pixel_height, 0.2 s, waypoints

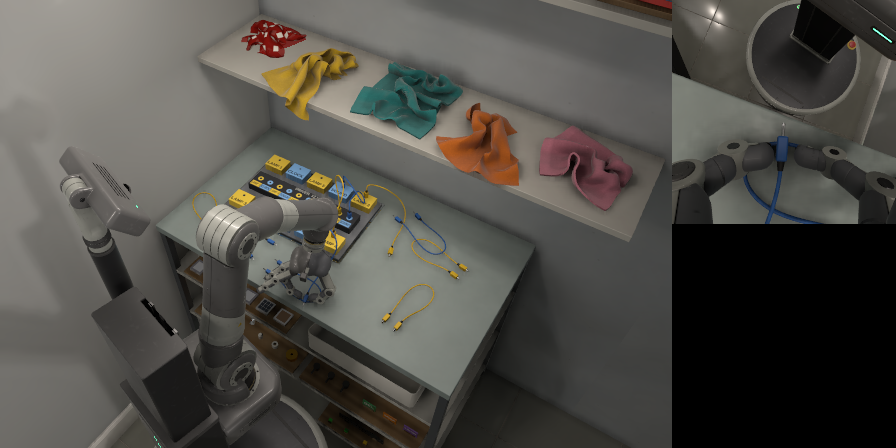R -81 1374 954, -14 94 -30, -96 -6 27, 19, tips 0 -22 158, 30 125 156, 0 20 160, -30 124 157. Base. Camera 1381, 0 74 67, 100 0 0

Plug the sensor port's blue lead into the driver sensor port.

R304298005500500500494t500504500i500499501m500495500r500500500 B500500500
